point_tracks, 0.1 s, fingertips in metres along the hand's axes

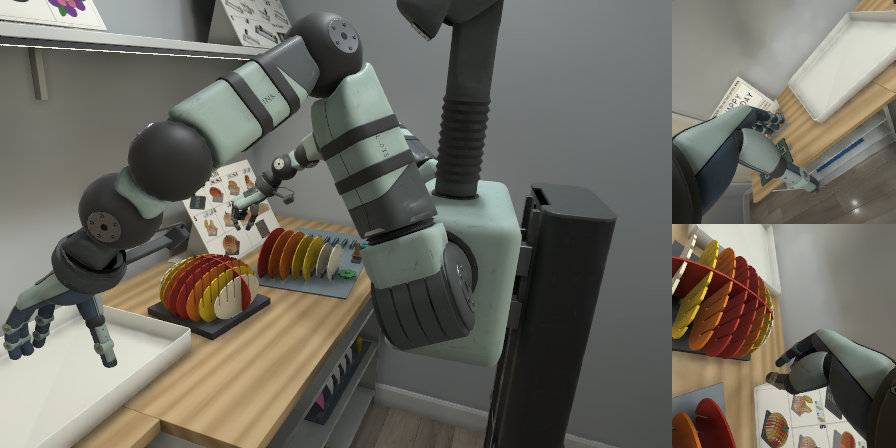R -254 7 1301, -18 86 48, -93 1 -38, 4, tips 13 27 105, 13 51 105, 5 36 62, -8 34 55. L -293 139 524, -4 95 31, 96 12 -24, 81, tips 13 10 103, 18 -89 104, 3 -89 105, -11 -90 102. Base. Camera 607, 4 -95 -31
0: (246.3, 186.4, 1.243)
1: (246.6, 225.6, 1.305)
2: (237.7, 225.8, 1.296)
3 thumb: (0.013, 0.027, 0.105)
4 index: (0.013, 0.051, 0.105)
5 middle: (0.005, 0.036, 0.062)
6 ring: (-0.008, 0.034, 0.055)
10: (54.3, 247.7, 0.486)
11: (108.5, 357.8, 0.512)
12: (32.9, 340.8, 0.536)
13 thumb: (0.013, 0.010, 0.103)
14 index: (0.018, -0.089, 0.104)
15 middle: (0.003, -0.089, 0.105)
16 ring: (-0.011, -0.090, 0.102)
base: (0.000, 0.000, 0.000)

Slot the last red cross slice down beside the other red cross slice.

0: (254.6, 182.5, 1.287)
1: (257.5, 221.0, 1.348)
2: (248.7, 220.8, 1.343)
4 index: (0.013, 0.052, 0.105)
6 ring: (-0.008, 0.034, 0.056)
10: (54.3, 247.7, 0.486)
11: (108.4, 357.8, 0.512)
12: (32.8, 340.8, 0.536)
